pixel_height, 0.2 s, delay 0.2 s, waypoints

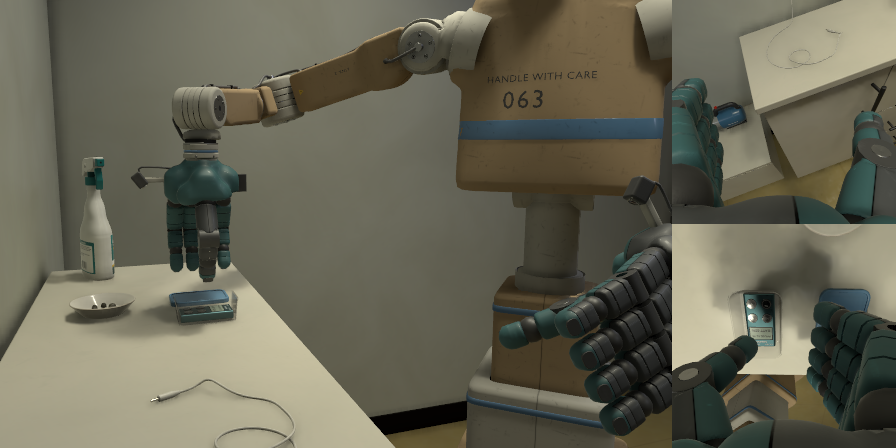R -233 208 1001, 0 100 -1, -34 0 94, 61, tips 0 -45 180, 43 42 184, 14 42 184, -14 42 184, -43 42 184. L 215 196 540, -90 40 -13, -6 19 98, 156, tips 0 97 180, 43 -94 184, 14 -94 184, -14 -94 184, -43 -94 184. Camera 302, 0 14 99, 100 0 0

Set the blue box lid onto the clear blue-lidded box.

R201257094499500499501t500499500i500500500m500500500r500500500l500500500 L556346106500500500500t500500500i500500500m500500500r500500500l500500500
